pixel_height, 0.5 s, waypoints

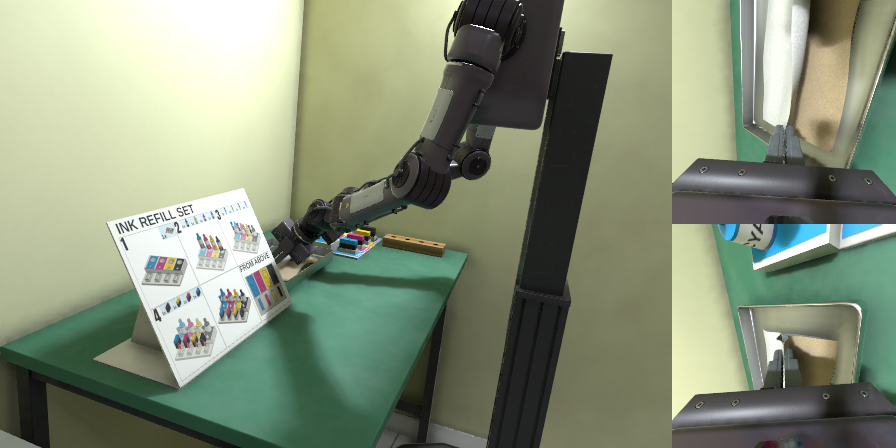R -60 443 1466, -62 74 25, 69 67 -27, 2. L -137 443 1270, -62 74 25, 69 67 -27, 2. Base. Camera 499, 2 25 97, 100 -9 0

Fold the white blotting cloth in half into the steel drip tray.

R307249039502500505498 L274269039502500505499 B500500500
